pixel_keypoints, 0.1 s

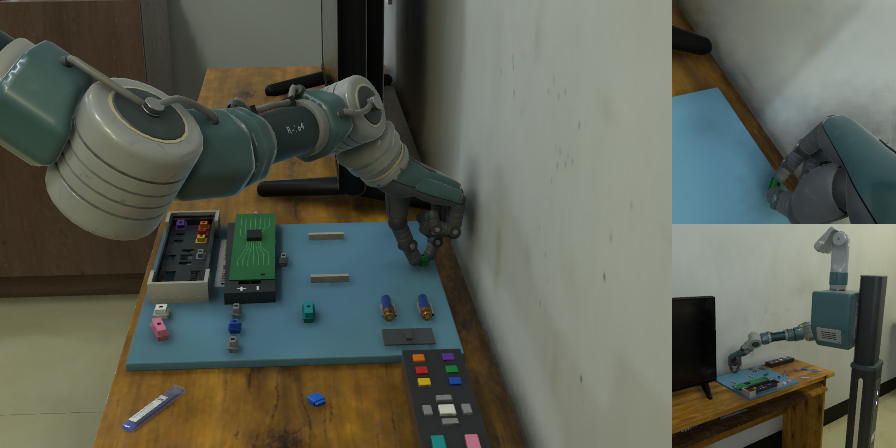R 102 32 1165, 7 90 42, 87 -26 41, 0, tips 15 36 124, 16 57 125, 6 44 70, -9 40 62, -21 39 56. Base. Camera 516, -1 -92 -39

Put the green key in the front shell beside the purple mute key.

R582392498577539498594530499t500503499i500497499m500500498r499501498l500501499 B500500500
